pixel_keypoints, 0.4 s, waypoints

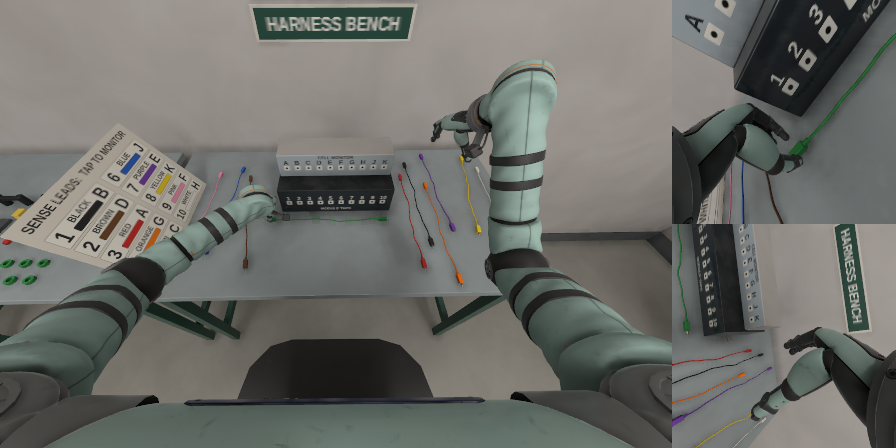R 274 -183 535, 34 37 86, -53 -68 50, 81, tips 13 -10 103, 18 89 104, 3 90 105. L -224 -29 777, -17 59 79, 0 80 -60, 15, tips 13 -20 104, 13 -59 105, 5 -37 62. Base. Head 0 51. Camera 630, 0 -60 -80

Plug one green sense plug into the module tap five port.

R619323500630401500597369500t500500500i500500500 L434455515434497510437482517t500500500i500500500m500500500 B500500500 E501500
